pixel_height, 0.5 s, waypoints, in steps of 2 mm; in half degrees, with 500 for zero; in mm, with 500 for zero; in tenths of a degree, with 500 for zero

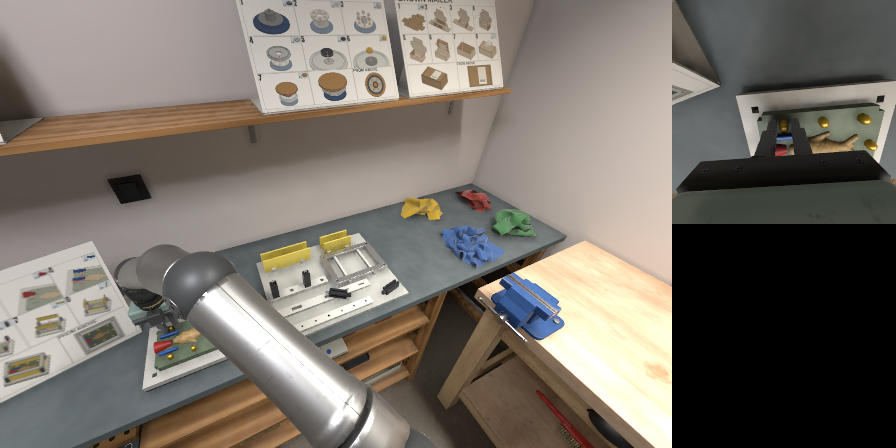R -473 690 428, 0 100 0, 91 0 41, 20. Base. Camera 1604, 0 60 80, 100 0 0

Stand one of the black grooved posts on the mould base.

R188313475507530501514 B500500500
